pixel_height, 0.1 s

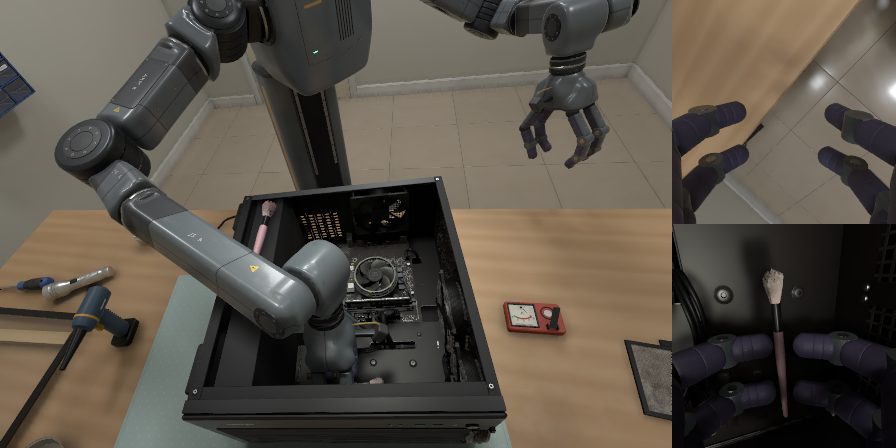R -94 645 162, 0 94 -33, -1 -33 -94, 15, tips 22 -18 156, 22 17 155, -22 17 155, -22 -17 155. L 424 542 606, 11 95 -28, -47 30 83, 68, tips 22 45 175, 22 -43 173, -22 -43 173, -22 43 173. Camera 681, -12 75 65, 99 16 0

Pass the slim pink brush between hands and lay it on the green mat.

R341386031500500500501t500500500i500501500m500501500r500499500 L557152139t500499499i500499500m500499500r500501500
